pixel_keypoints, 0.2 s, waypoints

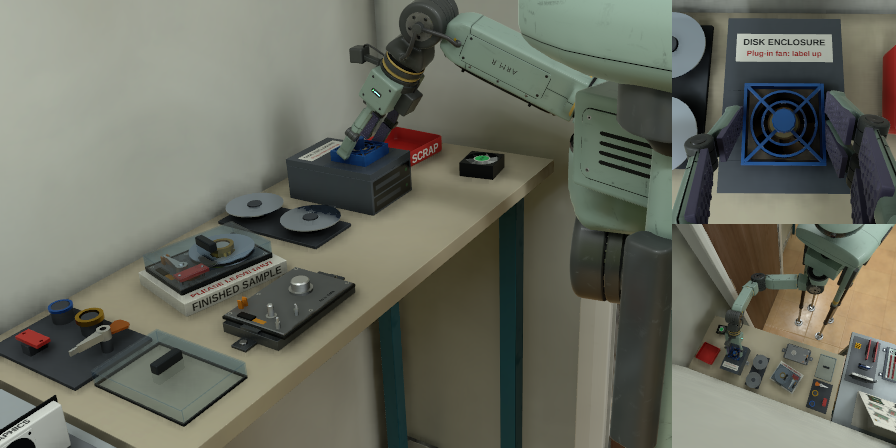R 39 -134 1380, -38 64 66, 59 -39 71, 67. Base. Camera 557, -9 -90 -42

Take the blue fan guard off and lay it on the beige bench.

R554281496509376499535355493 B500500500
